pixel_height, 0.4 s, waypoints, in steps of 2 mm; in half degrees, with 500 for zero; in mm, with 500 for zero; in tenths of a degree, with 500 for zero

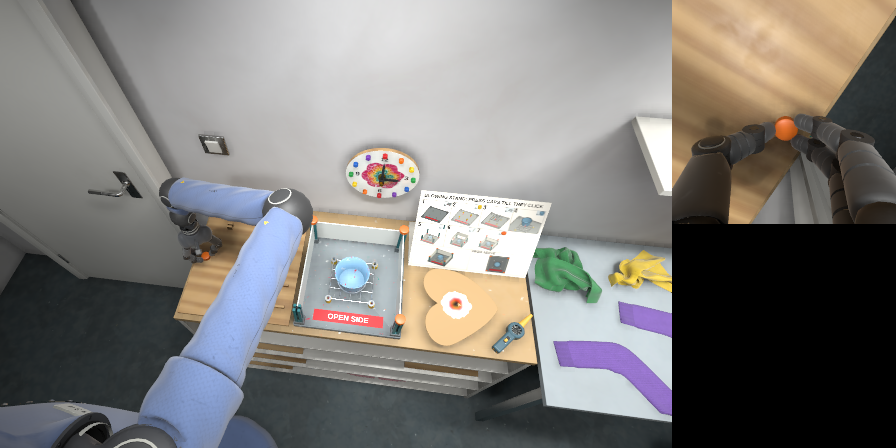R -486 1281 664, -2 100 -1, -95 -2 -32, 21, tips 0 -22 176, 15 22 177, -15 20 178. Base. Camera 1312, 0 85 53, 100 0 0

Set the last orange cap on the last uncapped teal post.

R204251026500500500485t500508497i500493498m500493497
